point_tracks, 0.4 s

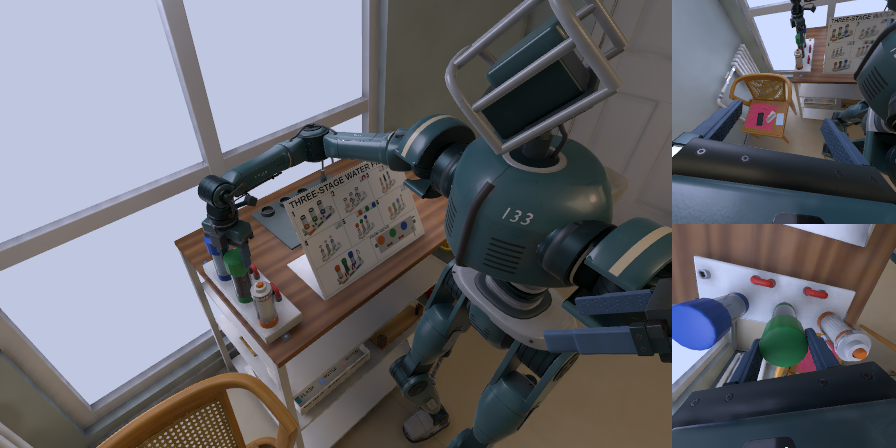R -253 88 1008, 4 76 65, 91 24 -34, 58. L 258 105 430, -68 24 70, 69 -14 71, 110. Base. Camera 882, -4 -77 -64
0: (224.3, 221.5, 0.930)
1: (222.3, 253.7, 1.021)
2: (247.7, 262.0, 0.994)
10: (726.1, 311.6, 0.346)
11: (588.9, 303.6, 0.476)
12: (557.0, 341.5, 0.384)
base: (0.000, 0.000, 0.000)

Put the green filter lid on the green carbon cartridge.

0: (224.6, 221.6, 0.930)
1: (220.9, 253.2, 1.022)
2: (249.8, 262.7, 0.992)
10: (726.7, 311.6, 0.346)
11: (589.2, 303.5, 0.476)
12: (557.5, 341.5, 0.383)
